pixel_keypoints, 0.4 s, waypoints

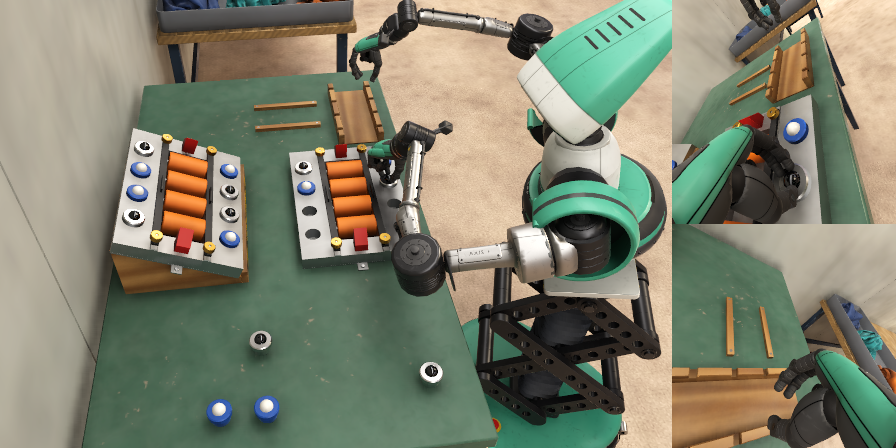R 83 -417 1748, 0 72 70, -88 -34 34, 27, tips 14 25 124, 24 68 126, 6 67 126, -10 40 65, -21 39 59. L 134 -123 1569, -1 71 71, 53 60 -60, 17, tips 15 -32 123, 24 -64 125, 6 -64 125, -10 -40 66, -22 -39 60. Base. Camera 1061, 0 -72 -70

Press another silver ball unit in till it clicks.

R529219501534281502522275500t500500500i500500500m500500500r500500500l500500499 L554379509557444505544427511t500511503i501494501m501495501r500500499l500500500 B500500500
